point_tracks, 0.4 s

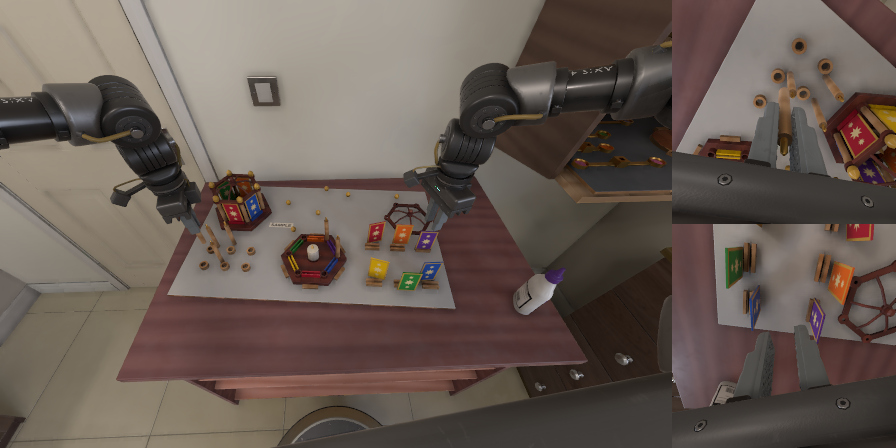R 230 -7 616, 0 66 75, -31 -71 63, 20. L -338 5 624, 0 66 75, -33 -71 62, 11. Base. Camera 663, 0 -66 -75
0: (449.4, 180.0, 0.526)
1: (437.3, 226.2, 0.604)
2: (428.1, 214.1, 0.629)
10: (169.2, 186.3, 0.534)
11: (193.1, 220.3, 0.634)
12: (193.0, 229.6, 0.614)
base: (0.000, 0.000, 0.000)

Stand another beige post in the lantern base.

0: (449.5, 180.0, 0.527)
1: (437.4, 226.2, 0.604)
2: (428.1, 214.1, 0.630)
10: (215.9, 192.6, 0.532)
11: (232.8, 227.4, 0.628)
12: (233.5, 233.6, 0.616)
